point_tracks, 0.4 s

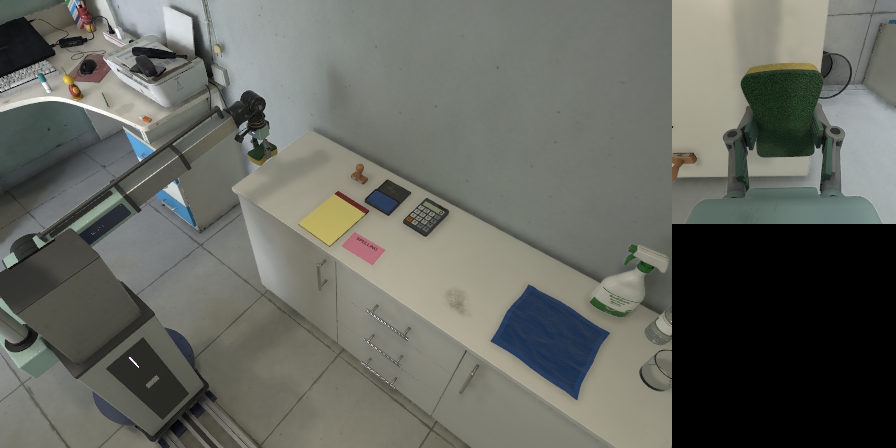R -296 -291 1720, 1 65 76, -77 -48 42, 55. Base. Camera 1648, -1 -64 -77
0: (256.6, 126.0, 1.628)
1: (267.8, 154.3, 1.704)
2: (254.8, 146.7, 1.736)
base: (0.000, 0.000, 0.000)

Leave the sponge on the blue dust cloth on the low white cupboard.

0: (256.8, 126.1, 1.628)
1: (267.7, 154.3, 1.705)
2: (255.2, 147.0, 1.735)
base: (-0.111, 0.001, 0.000)
